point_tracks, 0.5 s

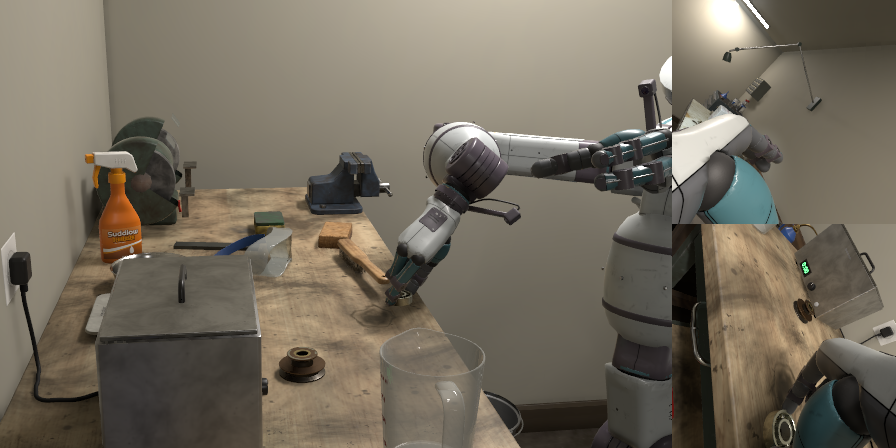R 118 118 1456, -33 81 49, -61 21 -76, 23, tips 21 29 153, 22 90 155, 9 54 80. L 273 -64 946, -96 19 -21, -23 -5 97, 119, tips 21 14 152, 30 -130 154, 6 -130 154. Camera 549, 1 -96 -28
0: (427.9, 235.5, 1.397)
1: (408.5, 286.8, 1.472)
2: (395.1, 293.5, 1.440)
3: (0.021, 0.029, 0.153)
4: (0.022, 0.090, 0.155)
5: (0.009, 0.054, 0.080)
10: (665.3, 149.2, 0.972)
11: (544.8, 167.7, 1.014)
12: (606.7, 165.5, 0.878)
13: (0.021, 0.014, 0.152)
14: (0.030, -0.130, 0.154)
15: (0.006, -0.130, 0.154)

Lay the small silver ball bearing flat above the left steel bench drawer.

0: (438.5, 244.8, 1.290)
1: (411.9, 301.6, 1.356)
2: (404.4, 307.3, 1.333)
3: (0.022, 0.042, 0.150)
4: (0.024, 0.074, 0.152)
5: (0.009, 0.056, 0.079)
10: (665.1, 149.6, 0.971)
11: (544.5, 168.1, 1.013)
12: (606.4, 166.1, 0.878)
